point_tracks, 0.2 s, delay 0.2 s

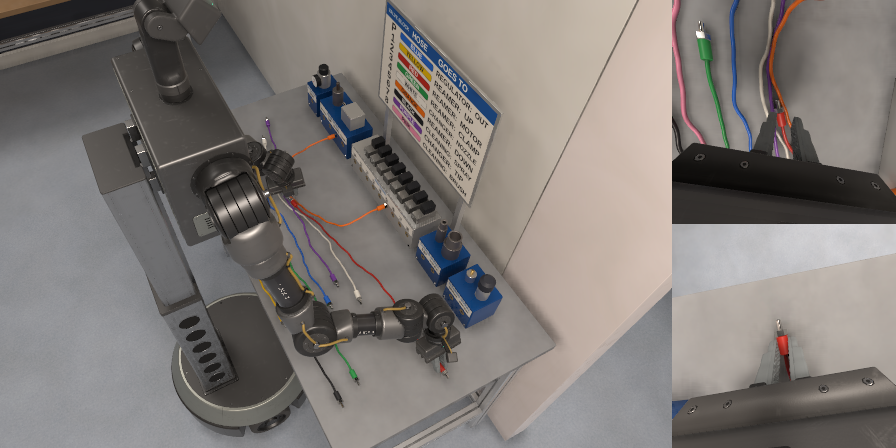R 281 381 1473, 17 78 60, -86 42 -29, 13. L -145 -99 1757, 9 32 94, 96 -26 0, 21. Base. Camera 1437, 0 -58 -82
0: (436.7, 335.2, 1.401)
1: (444.2, 361.3, 1.478)
2: (434.2, 367.4, 1.468)
10: (283.1, 177.2, 1.644)
11: (296.0, 190.4, 1.757)
12: (283.6, 193.8, 1.757)
base: (0.000, 0.000, 0.000)

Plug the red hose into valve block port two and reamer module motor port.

0: (436.8, 335.6, 1.401)
1: (442.3, 362.8, 1.477)
2: (436.3, 366.4, 1.471)
10: (290.1, 178.5, 1.660)
11: (297.9, 193.9, 1.774)
12: (286.2, 198.9, 1.765)
